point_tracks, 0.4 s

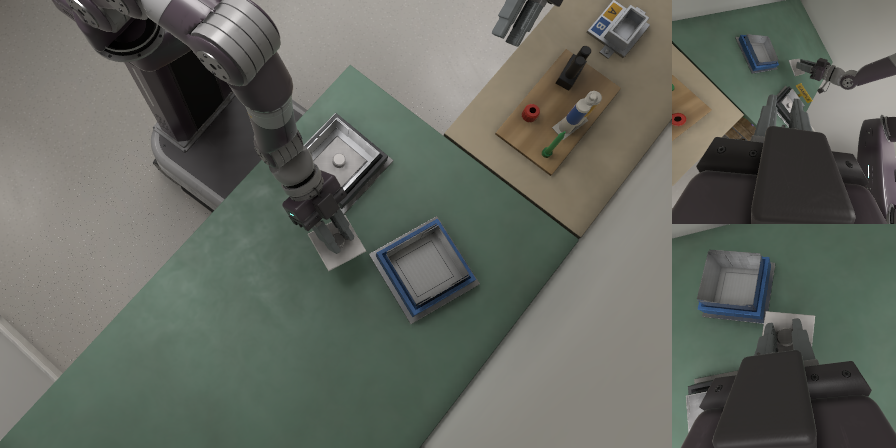R 5 27 1245, 44 71 56, -70 66 -27, 25. L 284 -314 1148, -45 86 25, -83 -29 -48, 22. Base. Camera 1314, 2 -26 -96
0: (307.1, 189.1, 1.178)
1: (346.8, 230.0, 1.251)
2: (329.2, 246.6, 1.239)
10: (545.2, -36.4, 1.118)
11: (498.1, 27.3, 1.138)
12: (516.2, 38.1, 1.158)
base: (0.000, 0.000, 0.000)

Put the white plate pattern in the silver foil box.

0: (369.5, 199.7, 1.172)
1: (405.1, 241.2, 1.243)
2: (389.9, 255.5, 1.234)
10: (545.2, -36.5, 1.118)
11: (498.0, 27.3, 1.138)
12: (516.1, 38.1, 1.158)
